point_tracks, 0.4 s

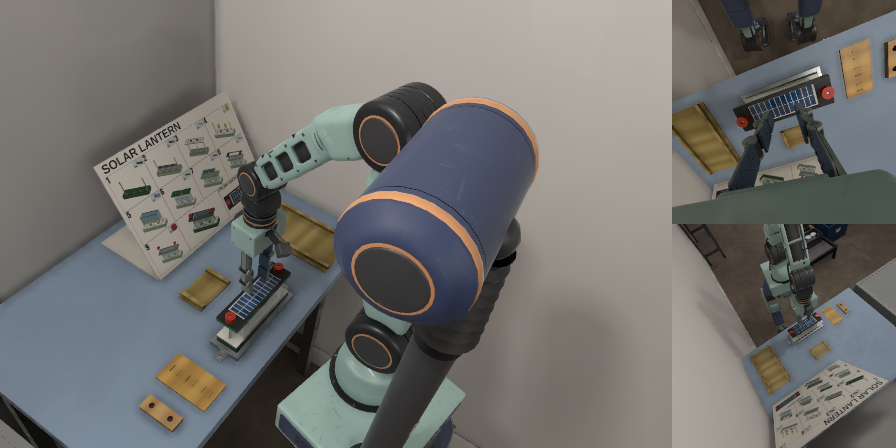R -172 114 1091, -16 70 70, -58 51 -64, 39. Base. Camera 1025, 15 -70 -70
0: (257.3, 238.3, 1.007)
1: (263.8, 268.6, 1.109)
2: (245.0, 284.5, 1.072)
base: (0.000, 0.000, 0.000)

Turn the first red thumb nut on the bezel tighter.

0: (265.9, 230.1, 1.026)
1: (261.1, 257.9, 1.130)
2: (264.2, 278.8, 1.090)
